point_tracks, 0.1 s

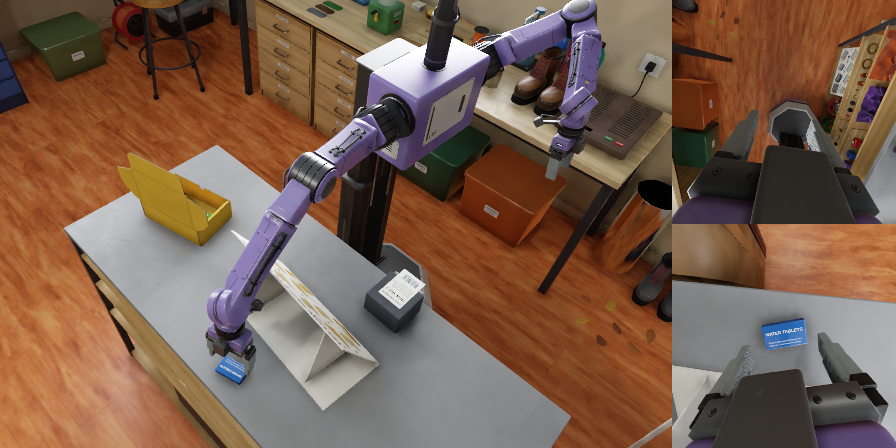R -257 331 1262, -11 72 68, -88 -39 26, 92. L 647 -161 1497, 4 73 68, -71 50 -49, 71. Base. Camera 2065, 6 -66 -75
0: (229.1, 329.2, 1.181)
1: (249.7, 368.1, 1.248)
2: (211.7, 347.2, 1.277)
10: (568.3, 132.7, 1.415)
11: (549.4, 174.8, 1.474)
12: (564.7, 160.8, 1.519)
base: (0.000, 0.000, 0.000)

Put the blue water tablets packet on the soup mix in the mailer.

0: (231.2, 337.0, 1.211)
1: (250.8, 375.3, 1.276)
2: (213.6, 355.0, 1.306)
10: (568.4, 132.7, 1.415)
11: (549.4, 174.8, 1.474)
12: (564.8, 160.8, 1.519)
